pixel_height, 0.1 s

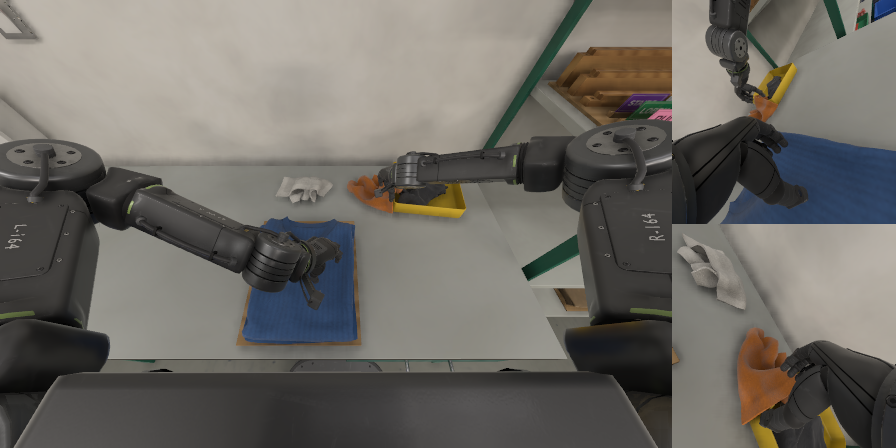R 160 516 494, 16 98 9, -28 -4 96, 55, tips 13 5 105, 18 73 105, 3 73 105, -10 73 102, -24 75 92. L -23 477 213, 0 100 0, -64 0 -77, 55, tips 13 -6 105, 18 -73 106, 3 -73 105, -11 -74 102, -23 -75 92. Base. Head 0 54. Camera 771, 0 82 58, 100 0 0

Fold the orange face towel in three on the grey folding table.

R385196224497487494501t500500500i500500500m500500500r500500500l500500500 L325268294500500500501t500501500i500500500m500500500r500500500l500500500 B500500500
